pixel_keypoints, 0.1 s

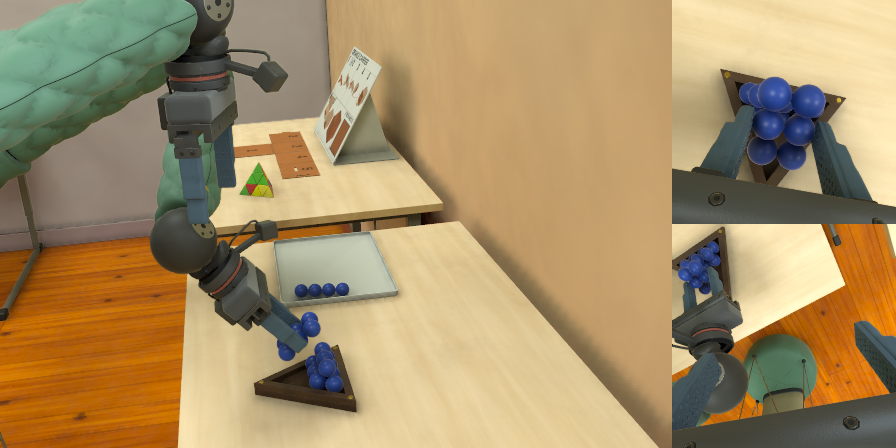R -138 -34 866, 5 93 36, -12 36 -92, 110. L -60 154 1100, 69 64 36, 16 35 -92, 49. Camera 1389, -6 -93 -36

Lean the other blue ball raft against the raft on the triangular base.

R365294500391427500361483500 L396586501460678503456646499
